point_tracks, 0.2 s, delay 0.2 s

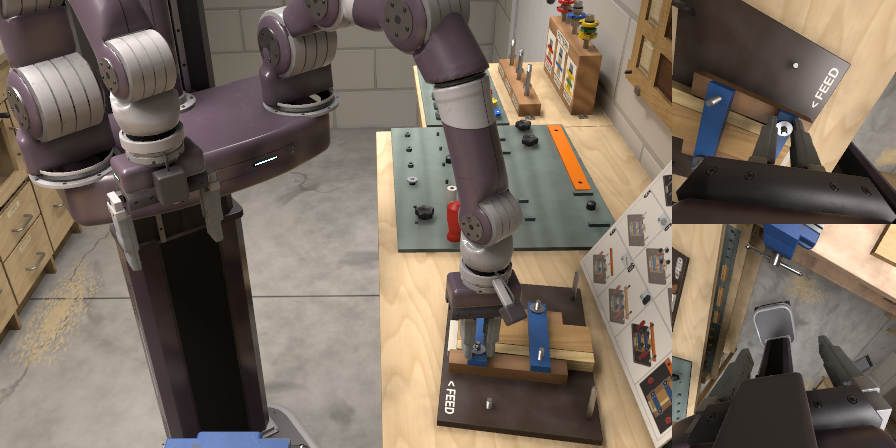R -197 22 846, 4 84 54, -85 32 -43, 94. L 209 179 1021, 4 84 54, -100 7 -3, 22. Base. Camera 1630, -4 -84 -54
0: (155.5, 153.5, 0.781)
1: (216.5, 226.4, 0.871)
2: (128.0, 257.3, 0.822)
10: (483.1, 279.7, 0.956)
11: (463.0, 345.6, 1.021)
12: (491.1, 343.6, 1.022)
base: (0.000, 0.000, 0.000)

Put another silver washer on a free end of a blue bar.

0: (155.4, 153.5, 0.781)
1: (216.3, 226.5, 0.871)
2: (127.8, 257.3, 0.822)
10: (482.7, 280.2, 0.955)
11: (458.1, 346.1, 1.020)
12: (495.7, 343.2, 1.022)
